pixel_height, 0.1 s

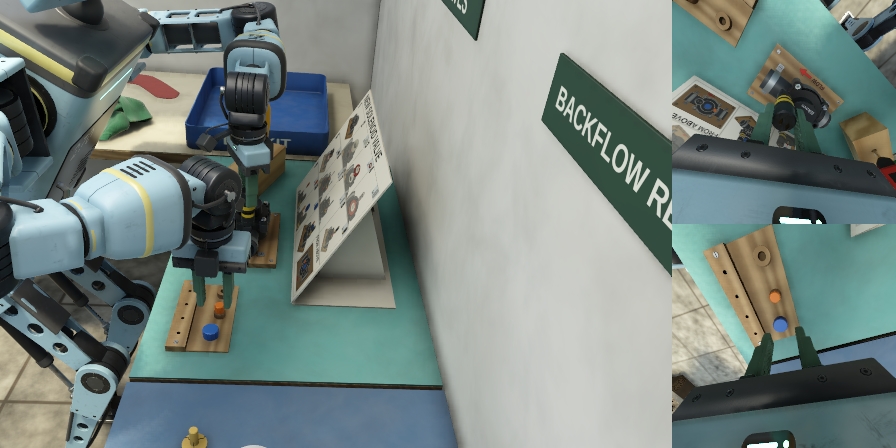R -147 621 722, 0 100 0, 100 0 -5, 32. L -125 575 974, 0 100 0, -44 0 90, 28. Base. Camera 703, 4 54 84, 100 -8 0

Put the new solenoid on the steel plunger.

R214297081 L247195127500556500472 B500500500
